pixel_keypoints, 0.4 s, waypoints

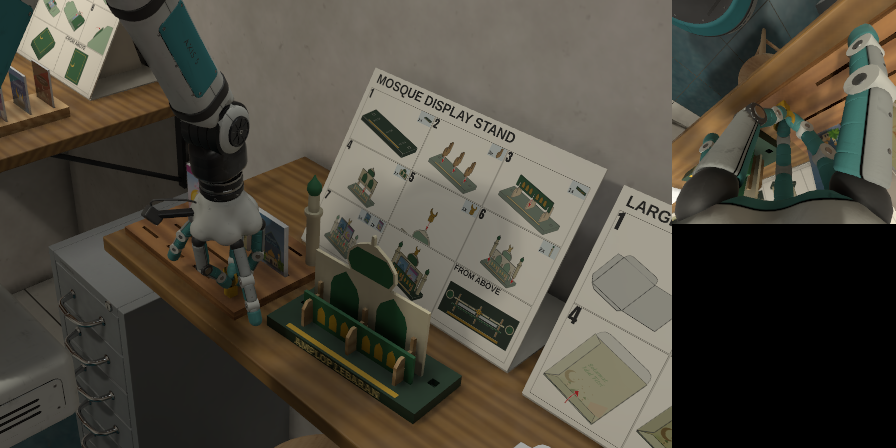R -152 76 1275, 1 81 58, 74 -40 55, 2, tips 0 -8 146, 97 -32 141, 6 7 147, -6 7 147, -98 -32 141. Base. Camera 811, 4 -84 -54

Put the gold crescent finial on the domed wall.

R398443473399553475409545474t500507496i492503504m494493495r506493495l506502503 B500500500
